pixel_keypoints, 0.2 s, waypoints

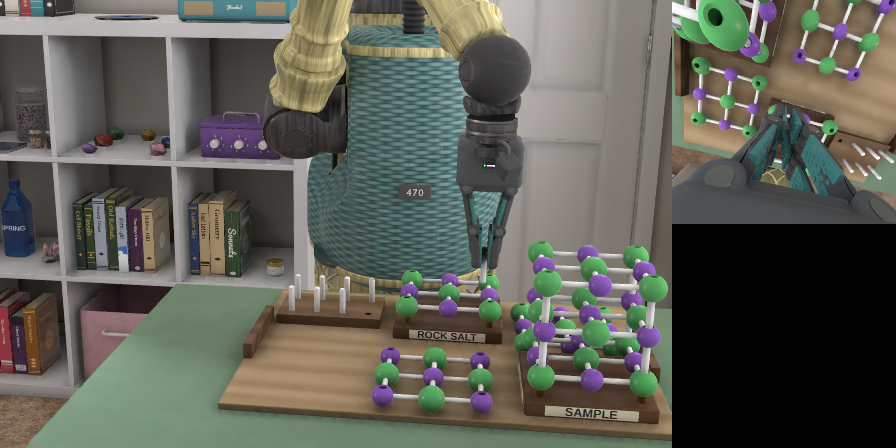R 191 34 1202, -1 96 27, -99 -5 13, 7. Camera 490, 1 -96 -27

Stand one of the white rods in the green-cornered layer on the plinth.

R660417499663554499647552499
